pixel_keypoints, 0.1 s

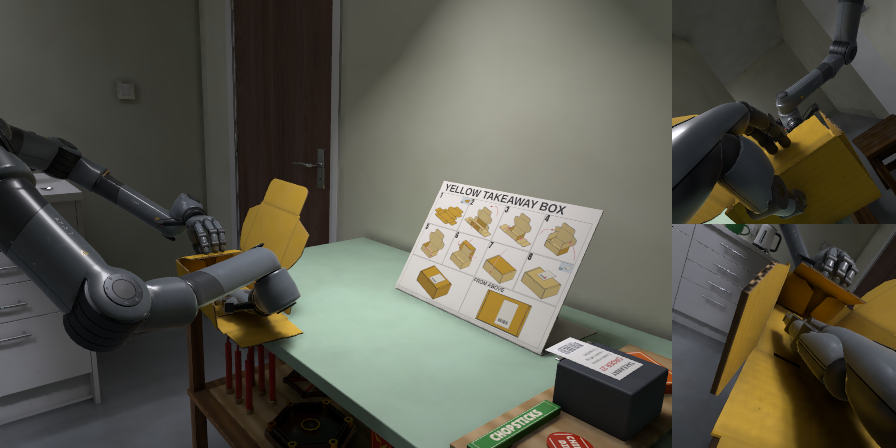R -229 236 1149, -32 84 44, -40 -54 74, 28, tips 58 103 74, 33 143 96, 6 152 103, -22 144 97. L -326 78 1297, 33 88 -35, -43 47 77, 54, tips 17 -14 124, 27 -83 125, 6 -86 125, -15 -79 121. Base. Camera 1261, 2 -97 -23

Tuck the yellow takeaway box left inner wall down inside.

R411602508398677500394659498t499500500i500500500m499497503r504471522 L361487500369557497375541503t500497500i500505500m500509500r500502500 B500500500
